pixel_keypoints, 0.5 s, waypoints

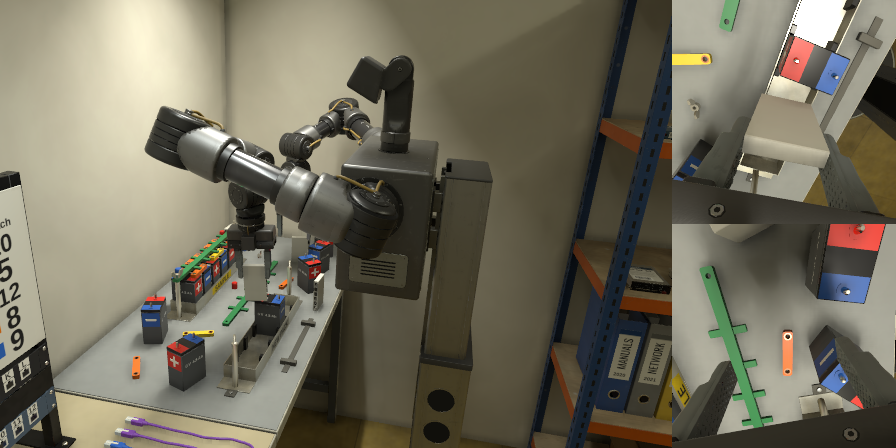R -134 32 1673, -4 94 33, 98 10 -14, 84. L -202 121 1280, 1 94 33, 100 1 -6, 56. Base. Camera 749, 5 -94 -33

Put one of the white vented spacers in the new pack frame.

R465447586456491600474502570 L424503510440572505415570512 B500500500
